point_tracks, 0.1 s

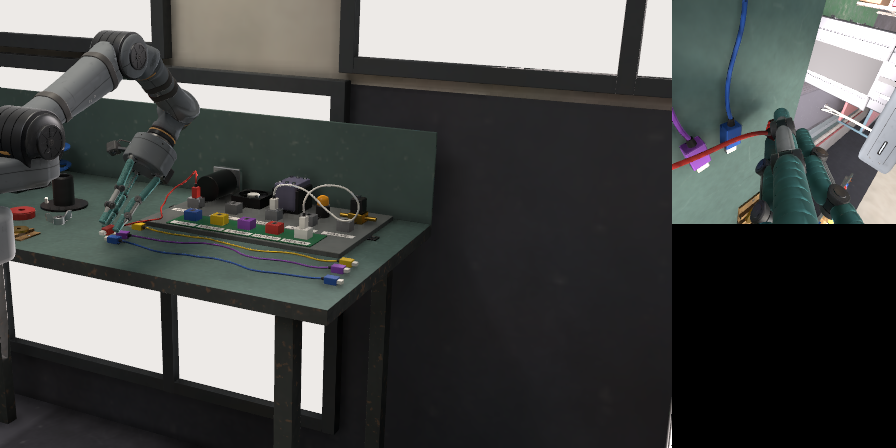R -466 -3 1714, -41 84 -36, 54 -10 -84, 21. Base. Camera 555, 3 -96 -29
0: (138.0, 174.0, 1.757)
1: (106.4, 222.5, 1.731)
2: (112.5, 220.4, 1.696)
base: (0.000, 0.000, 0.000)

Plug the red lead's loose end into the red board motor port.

0: (145.8, 165.4, 1.759)
1: (118.6, 214.7, 1.725)
2: (121.1, 213.2, 1.708)
